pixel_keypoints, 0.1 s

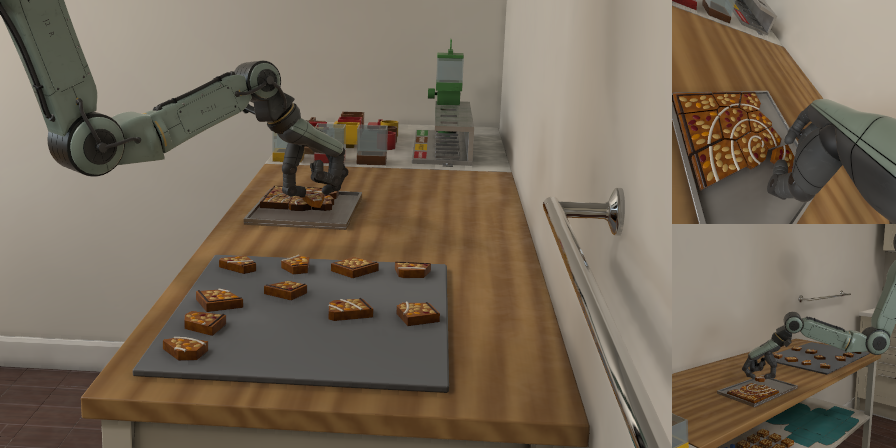R -40 -51 1997, 0 97 25, 90 -11 42, 19, tips 23 29 128, 23 82 131, 8 53 80, -13 50 71. Base. Camera 513, 1 -96 -26

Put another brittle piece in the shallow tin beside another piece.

R476369504470464502487461501t500501499i500497499m500500500r500501499 B500500500
